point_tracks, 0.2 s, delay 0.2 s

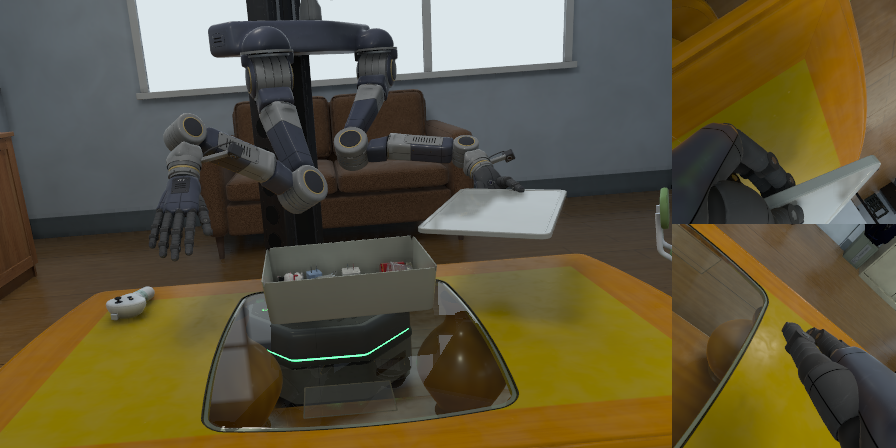R -269 46 1066, 7 96 25, 4 25 -97, 30, tips 56 104 74, 27 144 97, 5 154 102, -17 145 97, -40 123 85. L 418 -71 1267, 23 4 -97, -16 -98 -8, 0, tips 16 -40 124, 22 -52 125, 6 -53 125, -12 -51 122, -27 -50 109. Camera 905, -7 -96 -25
0: (185.1, 185.7, 1.035)
1: (196.7, 243.5, 1.090)
2: (191.4, 251.2, 1.042)
3: (0.056, 0.104, 0.074)
4: (0.027, 0.144, 0.097)
5: (0.005, 0.154, 0.102)
6: (-0.017, 0.145, 0.097)
7: (-0.040, 0.123, 0.085)
10: (492.3, 192.5, 1.384)
11: (518.2, 187.6, 1.266)
12: (519.4, 196.3, 1.268)
13: (0.016, -0.040, 0.124)
14: (0.022, -0.052, 0.125)
15: (0.006, -0.053, 0.125)
16: (-0.012, -0.051, 0.122)
17: (-0.027, -0.050, 0.109)

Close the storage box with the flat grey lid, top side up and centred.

0: (185.1, 185.7, 1.035)
1: (196.7, 243.5, 1.090)
2: (191.3, 251.2, 1.042)
3: (0.055, 0.104, 0.073)
4: (0.027, 0.143, 0.097)
5: (0.004, 0.153, 0.102)
10: (491.1, 196.3, 1.344)
11: (501.6, 192.3, 1.224)
12: (502.4, 201.6, 1.225)
13: (0.021, -0.079, 0.102)
14: (0.019, -0.033, 0.115)
15: (0.005, -0.042, 0.119)
16: (-0.011, -0.044, 0.118)
